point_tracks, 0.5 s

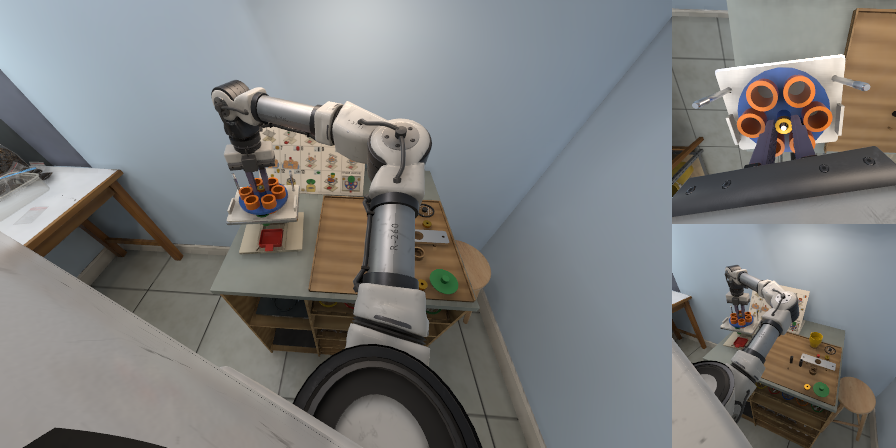R -213 -107 634, 0 67 74, 98 -14 12, 21. Base. Camera 1400, 0 -67 -74
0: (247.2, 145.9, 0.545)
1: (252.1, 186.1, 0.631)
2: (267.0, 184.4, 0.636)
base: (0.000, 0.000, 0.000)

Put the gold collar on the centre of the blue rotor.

0: (247.2, 146.0, 0.545)
1: (249.8, 186.5, 0.630)
2: (269.3, 184.2, 0.637)
